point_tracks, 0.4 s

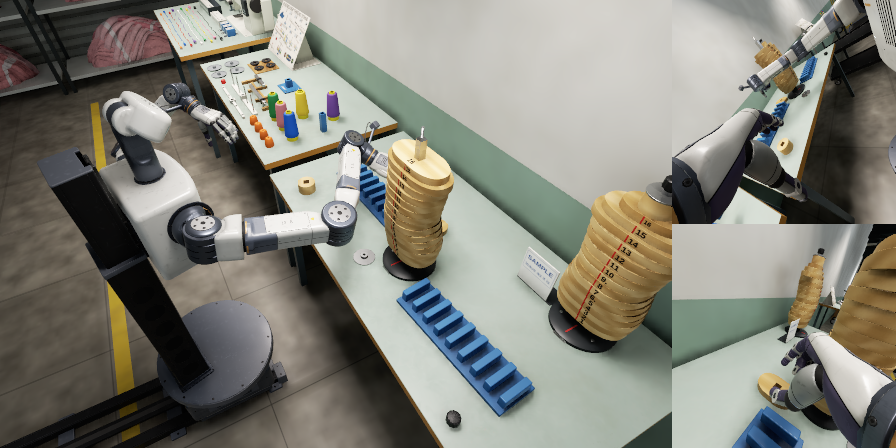R 236 -143 1323, 61 52 60, 61 18 -77, 24, tips 15 20 124, 15 74 126, 6 44 74, -10 40 66, -22 39 60. L -414 -293 1450, 35 78 51, -80 -4 60, 96, tips 15 12 123, 21 -106 124, 4 -106 125, -13 -107 122, -28 -104 102. Base. Camera 998, -6 -72 -69
0: (387.8, 156.5, 1.251)
1: (402.3, 178.5, 1.340)
2: (412.3, 179.8, 1.306)
3: (0.015, 0.020, 0.124)
4: (0.015, 0.074, 0.126)
5: (0.006, 0.044, 0.074)
6: (-0.010, 0.040, 0.066)
7: (-0.022, 0.039, 0.060)
10: (201.9, 110.2, 1.388)
11: (209.4, 142.5, 1.485)
12: (229.7, 139.8, 1.415)
13: (0.015, 0.012, 0.123)
14: (0.021, -0.106, 0.124)
15: (0.004, -0.106, 0.125)
16: (-0.013, -0.107, 0.122)
17: (-0.028, -0.104, 0.102)
base: (0.000, 0.000, 0.000)

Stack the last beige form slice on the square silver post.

0: (400.5, 172.1, 1.270)
1: (410.9, 192.1, 1.366)
2: (419.4, 197.1, 1.334)
3: (0.015, 0.021, 0.124)
7: (-0.021, 0.039, 0.060)
10: (202.0, 110.2, 1.389)
11: (209.5, 142.6, 1.485)
12: (229.8, 139.9, 1.415)
